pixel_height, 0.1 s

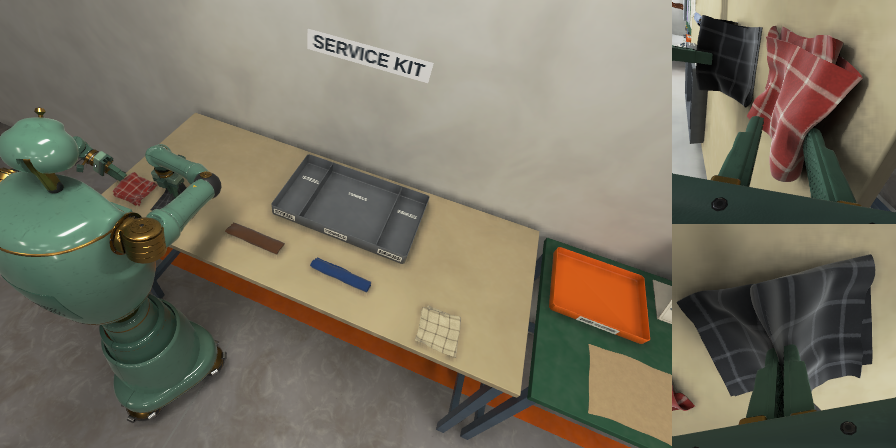R -593 1217 1091, 1 100 0, 94 -1 -34, 3. L -847 1244 1195, 82 48 -32, -45 88 18, 36. Base. Camera 1287, 5 78 62, 100 -7 0

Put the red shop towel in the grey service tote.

R173193069500500500497 L121177042500500500491 B500500500
